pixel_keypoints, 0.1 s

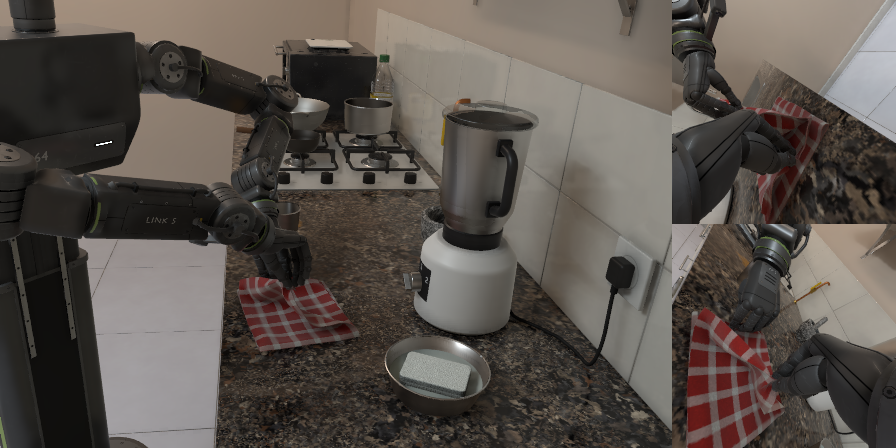R -77 91 990, 26 87 41, 45 -49 75, 0, tips 12 34 106, 18 43 106, 3 39 106, -11 38 102, -23 40 91. L -121 107 1115, 22 93 28, -9 -27 96, 0, tips 13 -35 105, 18 -43 106, 3 -36 105, -10 -38 102, -24 -40 92. Camera 569, 5 -92 -40

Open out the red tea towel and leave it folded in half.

R430486500448587498457575502t501507498i499494498m501498499r500500500l500501500 L417494500434581502434588498t505465478i497523488m501508495r500500500l500500500
